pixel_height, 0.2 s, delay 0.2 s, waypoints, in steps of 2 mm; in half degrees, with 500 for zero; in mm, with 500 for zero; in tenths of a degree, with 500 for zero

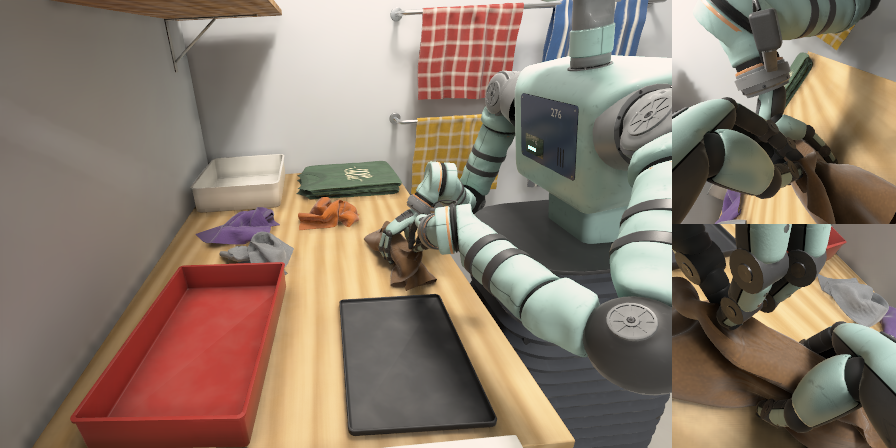R 123 464 782, 0 99 -14, -99 -1 -10, 20, tips 13 24 105, 17 58 106, 4 56 105. L 149 403 721, -21 89 40, 4 41 -91, 0, tips 13 -37 103, 19 -45 104, 4 -44 104. Base. Camera 1258, -2 43 90, 100 5 0

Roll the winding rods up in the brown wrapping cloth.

R398258397500500500499t500500500i500499500m500500500 L419249424502501501500t503479489i497514493m500507497 B500500500
